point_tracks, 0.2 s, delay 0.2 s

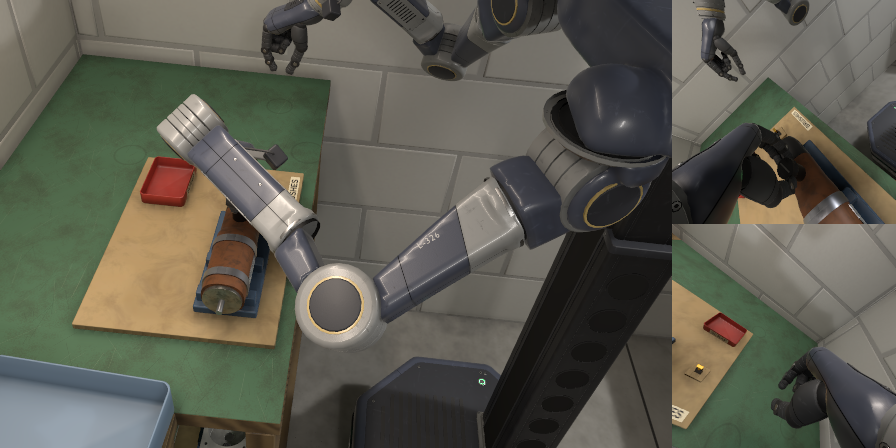R -101 -296 1191, -13 70 70, -98 -19 1, 6, tips 15 32 125, 16 62 125, 6 44 75, -10 40 66, -21 39 59. L -155 -41 1025, -8 72 69, -23 66 -71, 21, tips 15 -29 124, 24 -66 125, 6 -65 125, -9 -40 63, -21 -39 56. Base. Camera 1685, 8 -71 -70
0: (285.5, 3.9, 1.107)
1: (287.5, 65.9, 1.191)
2: (273.8, 63.3, 1.191)
3: (0.015, 0.032, 0.125)
4: (0.016, 0.062, 0.125)
5: (0.006, 0.044, 0.075)
6: (-0.010, 0.040, 0.066)
7: (-0.021, 0.039, 0.059)
10: (236.3, 136.6, 0.943)
11: (233.9, 205.6, 1.011)
12: (242.7, 189.3, 1.040)
13: (0.015, -0.029, 0.124)
14: (0.024, -0.066, 0.125)
15: (0.006, -0.065, 0.125)
16: (-0.009, -0.040, 0.063)
17: (-0.021, -0.039, 0.056)
base: (0.000, 0.000, 0.000)

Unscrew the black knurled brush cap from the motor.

0: (285.6, 4.0, 1.108)
1: (287.6, 66.0, 1.191)
2: (273.8, 63.4, 1.192)
7: (-0.021, 0.039, 0.060)
10: (236.7, 137.1, 0.943)
11: (242.9, 202.3, 1.019)
12: (234.9, 192.9, 1.033)
13: (0.018, -0.057, 0.113)
14: (0.022, -0.050, 0.120)
15: (0.006, -0.049, 0.118)
16: (-0.010, -0.040, 0.059)
17: (-0.021, -0.040, 0.053)
